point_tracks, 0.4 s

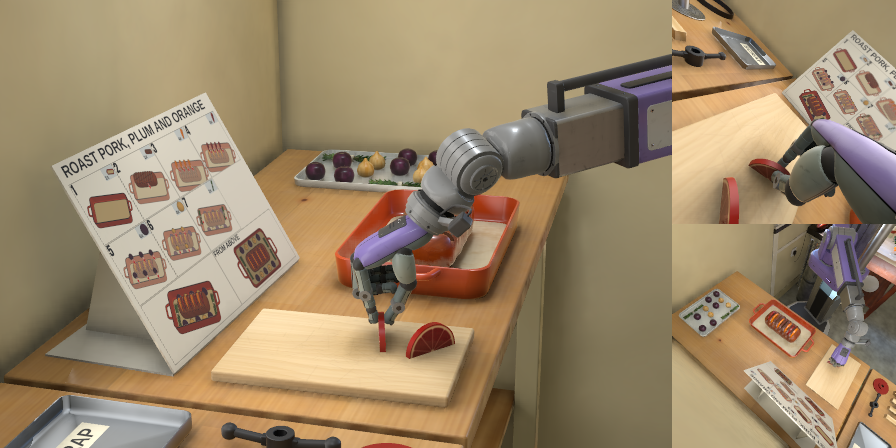R 60 118 1454, 2 94 33, -100 1 6, 0, tips 15 39 122, 16 58 121, 6 35 82, -8 30 74, -18 31 66. Base. Camera 648, -2 -94 -33
0: (379.9, 226.4, 1.414)
1: (388.6, 313.6, 1.453)
2: (373.2, 313.6, 1.454)
3: (0.015, 0.039, 0.122)
4: (0.016, 0.058, 0.121)
5: (0.006, 0.035, 0.082)
6: (-0.008, 0.030, 0.074)
7: (-0.018, 0.031, 0.066)
base: (0.000, 0.000, 0.000)

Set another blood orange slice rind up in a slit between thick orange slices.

0: (380.2, 220.3, 1.412)
1: (388.9, 307.8, 1.451)
2: (373.5, 307.8, 1.452)
3: (0.016, 0.046, 0.120)
4: (0.017, 0.053, 0.120)
5: (0.007, 0.033, 0.076)
6: (-0.008, 0.029, 0.068)
7: (-0.016, 0.031, 0.060)
